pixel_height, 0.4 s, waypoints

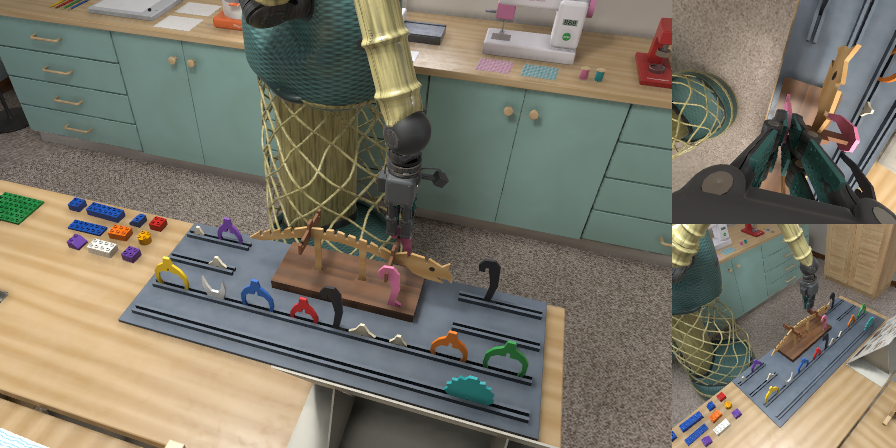R 129 773 876, 1 100 -1, -31 0 -95, 6. Base. Camera 935, 0 66 75, 100 1 0

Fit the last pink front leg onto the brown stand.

R399230151500500501494 B500500500
